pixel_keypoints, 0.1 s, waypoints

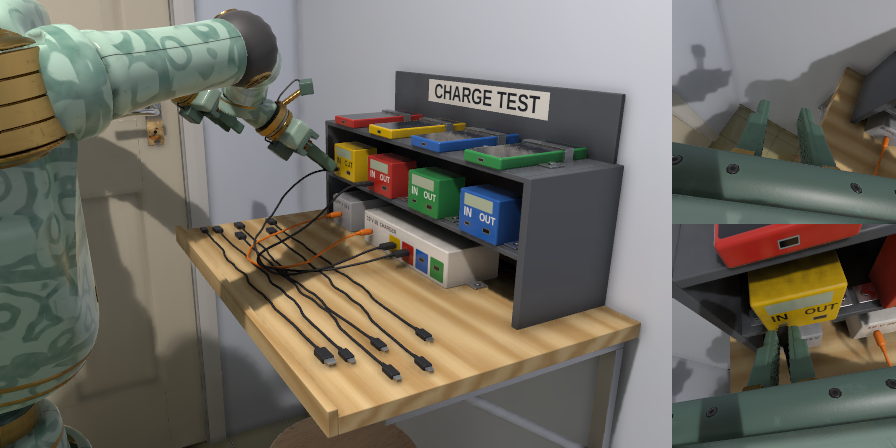R -17 -114 1158, 68 51 52, 45 27 -85, 11. L -217 -204 1268, 54 42 73, 72 21 -66, 30. Base. Camera 372, -1 -95 -30

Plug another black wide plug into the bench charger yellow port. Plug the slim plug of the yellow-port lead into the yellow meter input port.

R450353504494408500498410508 L356304503404355502389352502 B500500500
